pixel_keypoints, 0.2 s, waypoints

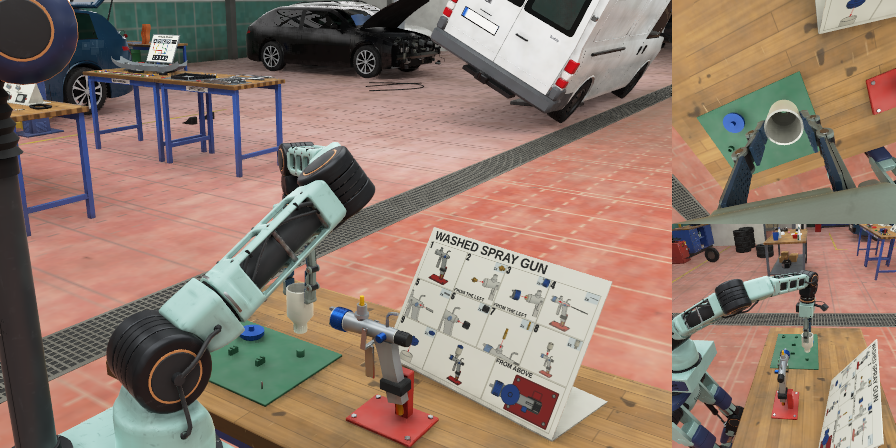R -77 137 1479, 0 95 31, 70 22 -68, 55. Base. Camera 743, 0 -95 -31

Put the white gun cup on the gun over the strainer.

R463479483452556481475567486
